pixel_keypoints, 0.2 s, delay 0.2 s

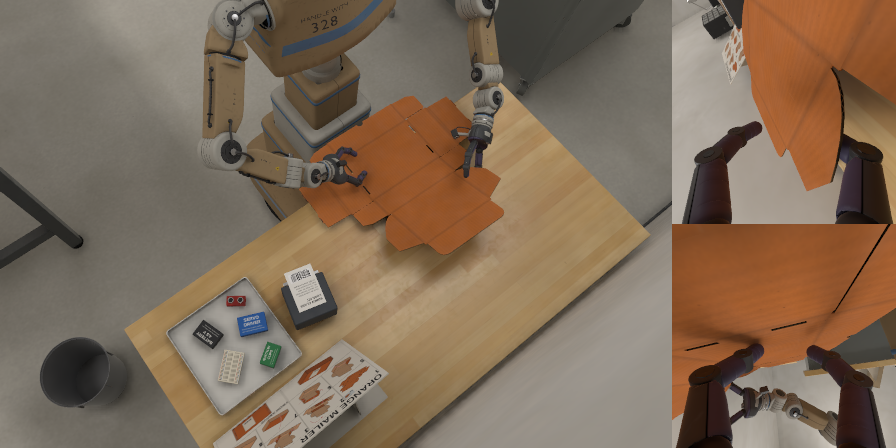R 67 -177 1763, 62 -20 76, -45 -88 14, 48, tips 0 -31 145, 0 34 147. L 378 -134 1678, -26 95 -15, 45 25 86, 52, tips 0 36 146, 0 -33 146. Base. Camera 1613, 3 -35 -94

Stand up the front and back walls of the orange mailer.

R495419504526429505513395505t500496501i500500500 L636354495626416482613397498t500495500i500500500 B500500500
